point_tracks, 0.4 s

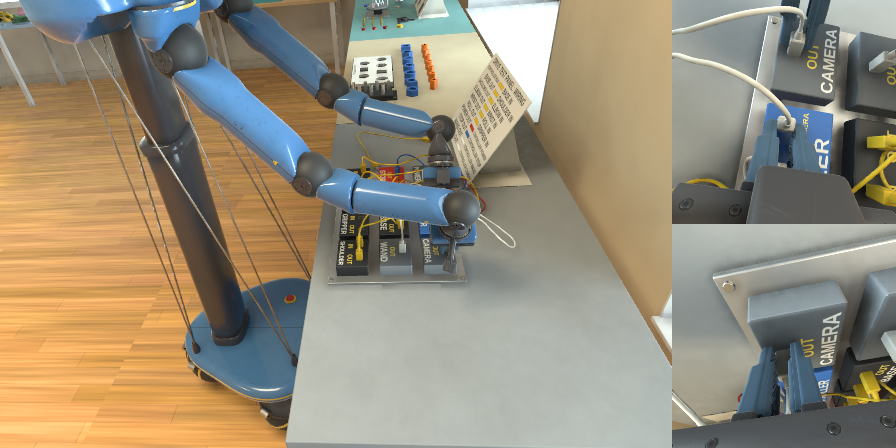R 266 56 1133, 10 38 92, -100 2 9, 15. L 274 -22 1225, 1 100 -2, -99 1 11, 15. Base. Camera 807, -9 -80 -60
0: (452.6, 228.0, 1.022)
1: (453.3, 246.2, 1.131)
2: (438.6, 246.4, 1.135)
10: (440.1, 168.2, 1.227)
11: (433.8, 214.5, 1.227)
12: (447.5, 214.3, 1.223)
base: (0.000, 0.000, 0.000)

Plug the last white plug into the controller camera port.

0: (452.6, 230.6, 1.028)
1: (450.0, 249.3, 1.137)
2: (441.5, 249.3, 1.139)
10: (441.0, 169.9, 1.233)
11: (437.1, 215.9, 1.232)
12: (444.9, 215.9, 1.230)
